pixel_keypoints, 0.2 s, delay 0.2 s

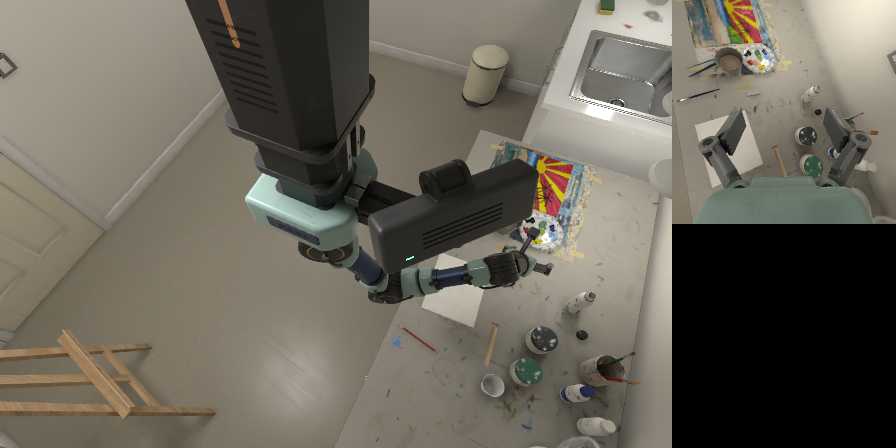R 572 100 1091, 70 -5 71, 66 42 -62, 96. Base. Camera 1451, -7 -48 -87

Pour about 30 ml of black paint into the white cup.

R698576470705549455736597454
